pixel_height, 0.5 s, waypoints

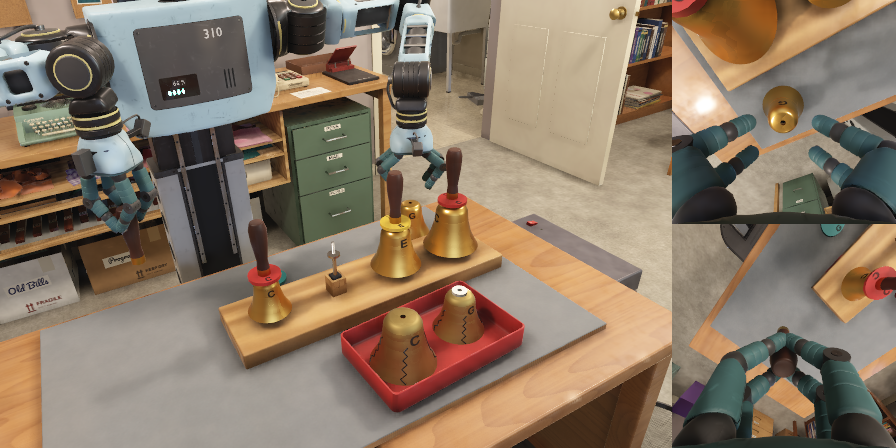R -333 350 671, 0 100 0, 94 0 -33, 0, tips 20 -3 129, 19 6 130, -19 4 130, -19 -5 130. L 125 472 976, 0 100 0, -100 0 -1, 51, tips 19 34 117, 19 -34 117, -19 -34 117, -19 34 117. Base. Camera 599, -3 49 87, 100 6 0

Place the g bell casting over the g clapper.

R126217249500500500501t499529478i500458460m500459461r500542461 L410191108500503500500t500501501i500500500m500500500r500500500 B500500500
